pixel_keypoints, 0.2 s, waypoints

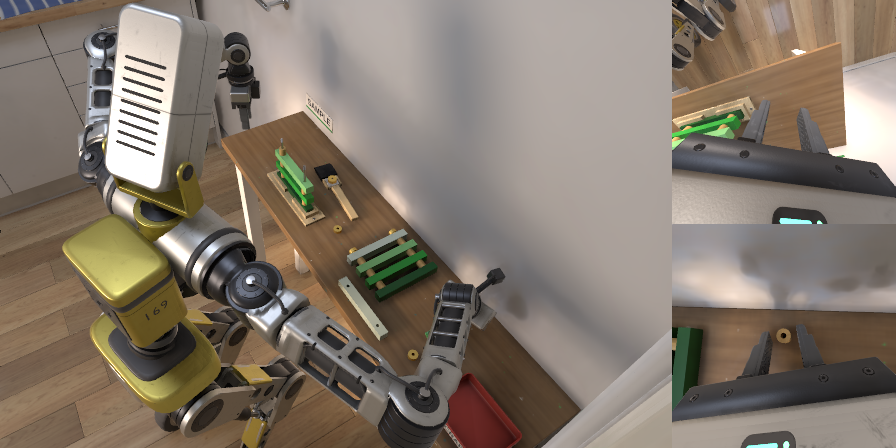R 306 191 1105, 37 24 90, 72 53 -44, 34. L -244 -285 1341, -2 66 75, -3 -75 66, 38. Base. Camera 973, 2 -65 -76

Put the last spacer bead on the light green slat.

R627618501630621494638629507 L405286500 B500500500
